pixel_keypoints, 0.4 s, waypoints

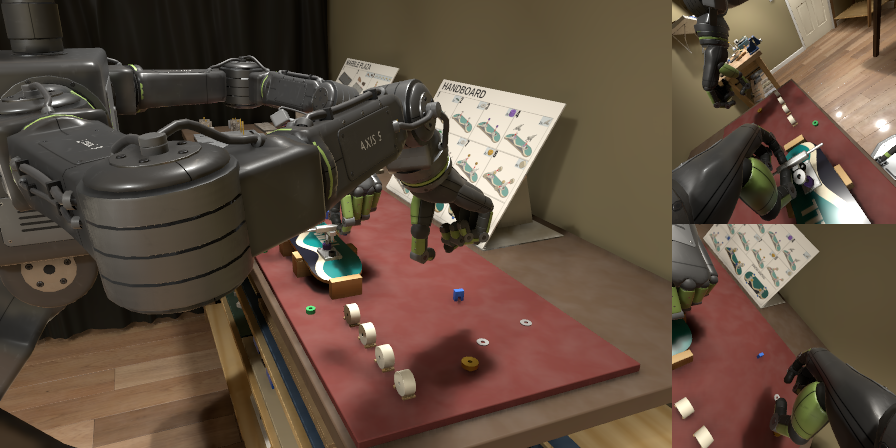R 132 44 700, 0 93 37, 77 -24 60, 12, tips 17 28 107, 17 66 108, 6 44 74, -10 41 66, -22 39 60. L 8 14 894, -6 95 31, -33 -32 89, 1, tips 19 -34 106, 20 -55 108, 7 -45 63, -10 -43 56, -22 -42 51. Base. Camera 425, -1 -93 -36

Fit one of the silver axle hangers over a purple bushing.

R608414501592555499612544502t500500500m500500500r500500500l501500499 L510408503503514500506519505t501495498i501506496m500500500r500501500l501500500 B500500500
